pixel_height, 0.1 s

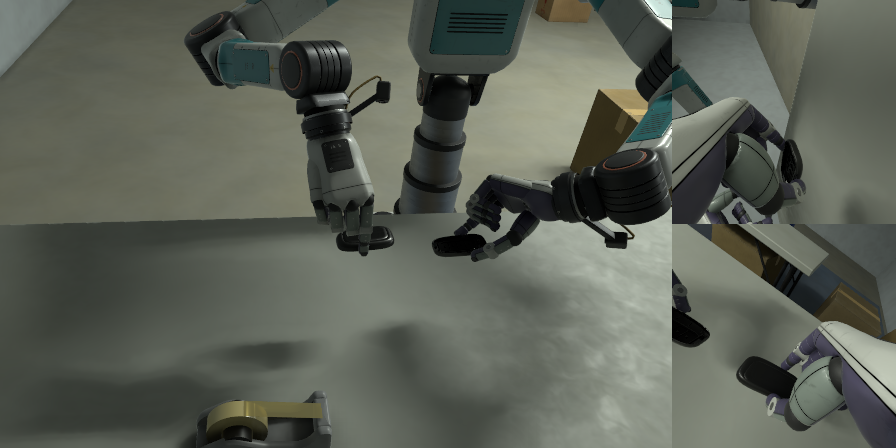R 57 446 588, 16 98 7, 22 4 -98, 13, tips 14 27 122, 15 78 123, 7 32 73, -8 29 66, -17 31 58. L 222 473 617, -70 68 -20, 27 0 -96, 19, tips 14 -17 122, 15 -69 123, 7 -33 77, -8 -29 68, -17 -31 61. Camera 583, 4 59 80, 100 -6 0

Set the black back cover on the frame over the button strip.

R382228142500500500488t502506499i500494500m500500500r500500499l501500501 L469239110500500500485t500494499i501505500m500500500r500500498l501500501
